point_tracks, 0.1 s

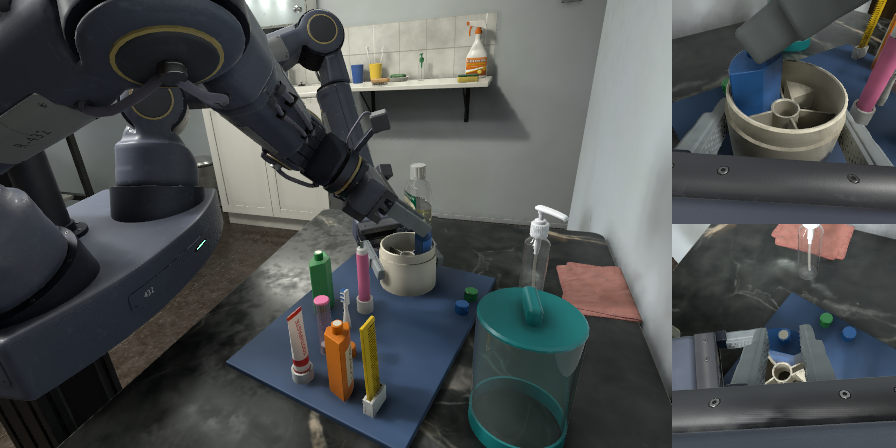R 123 -2 599, 81 51 31, 9 40 -91, 28. L 115 64 631, 27 60 -75, -96 18 -21, 89. Base. Camera 365, -8 -91 -41
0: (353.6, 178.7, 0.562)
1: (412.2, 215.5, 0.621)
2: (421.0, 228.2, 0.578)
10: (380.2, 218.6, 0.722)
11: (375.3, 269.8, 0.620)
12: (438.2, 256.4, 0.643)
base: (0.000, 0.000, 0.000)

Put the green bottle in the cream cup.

0: (334.6, 159.7, 0.546)
1: (393.4, 202.7, 0.607)
2: (401.5, 214.4, 0.564)
10: (380.2, 218.6, 0.721)
11: (377.6, 269.4, 0.620)
12: (436.2, 256.9, 0.642)
